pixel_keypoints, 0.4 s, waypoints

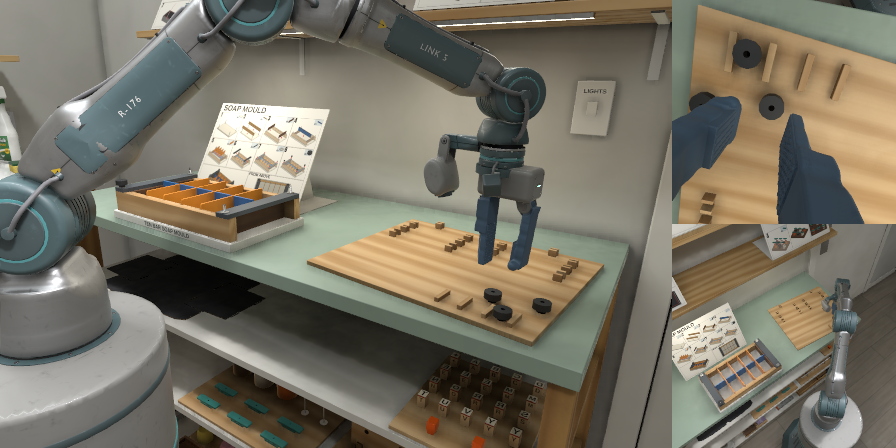R 243 51 755, -2 95 31, -73 -22 65, 36. Base. Camera 359, 1 -95 -30

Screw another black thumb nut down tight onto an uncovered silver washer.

R654488527663601526631586525 B500500500
